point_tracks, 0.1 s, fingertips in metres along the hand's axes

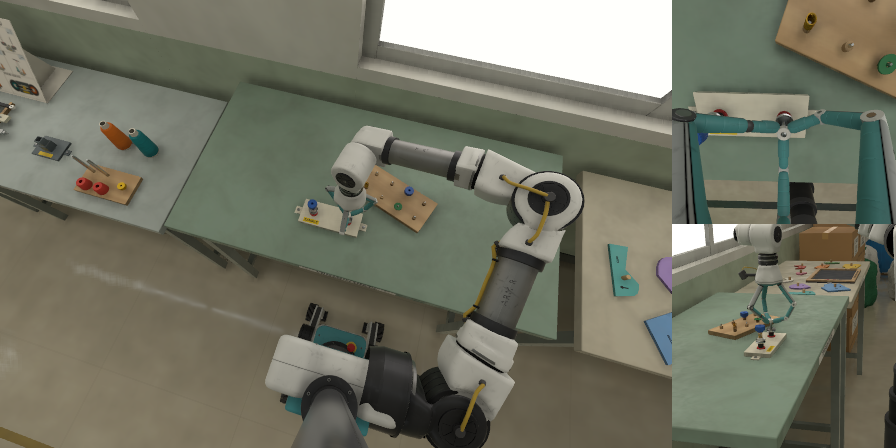R 36 -17 935, 0 36 93, 71 66 -25, 13, tips 0 -13 167, 11 6 166, -12 6 167. Camera 1804, 0 -36 -93
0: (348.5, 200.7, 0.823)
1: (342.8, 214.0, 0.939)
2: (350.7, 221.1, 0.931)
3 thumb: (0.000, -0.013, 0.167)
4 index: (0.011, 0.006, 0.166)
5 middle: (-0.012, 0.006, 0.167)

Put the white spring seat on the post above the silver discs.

0: (348.4, 203.5, 0.839)
1: (344.4, 217.6, 0.953)
2: (349.0, 221.8, 0.948)
3 thumb: (0.000, -0.010, 0.166)
4 index: (0.008, 0.004, 0.165)
5 middle: (-0.008, 0.003, 0.165)
